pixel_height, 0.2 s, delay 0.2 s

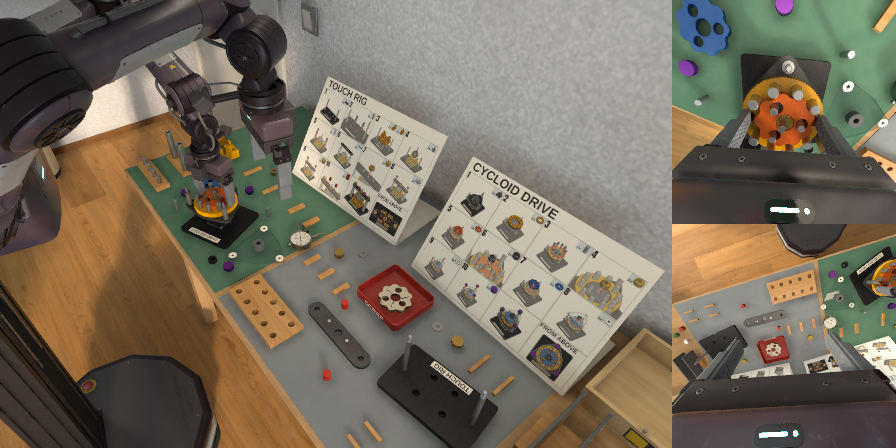R -107 469 631, 0 100 0, -45 0 89, 110. L -307 770 932, 0 100 0, 87 0 -49, 86. Base. Camera 869, 0 68 73, 100 0 0

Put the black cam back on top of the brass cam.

R270170399500500500500 L210182148500503500460 B500500500
